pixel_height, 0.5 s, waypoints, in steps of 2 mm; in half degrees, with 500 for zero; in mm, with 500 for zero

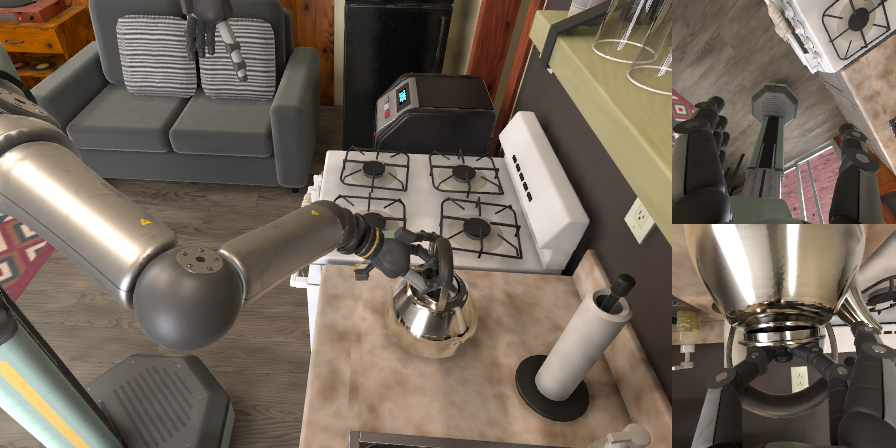R 194 637 544, 84 54 0, -1 1 100, 15, tips 0 -18 144, 23 81 144, 0 15 145, -23 81 144. L -230 361 867, 0 100 0, 68 0 -73, 126, tips 0 76 145, 23 -74 147, 0 -74 147, -23 -74 147. Camera 1640, 0 68 73, 100 0 0

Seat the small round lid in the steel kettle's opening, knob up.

R433280493498499503485t500511496i500498501m500484494r500498501 L221061639500500500500
